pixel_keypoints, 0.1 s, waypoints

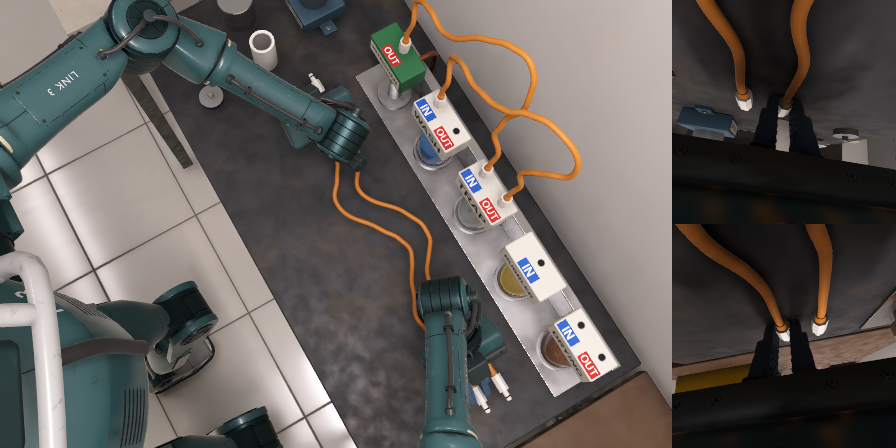R 210 249 1095, 32 71 63, 86 -49 11, 13. L -60 -199 1200, -33 -36 87, -86 49 -13, 13. Base. Camera 1140, 0 -23 -97

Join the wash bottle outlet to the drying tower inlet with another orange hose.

R621675502632752503644742501 L486344501457322501468313500 B500500500
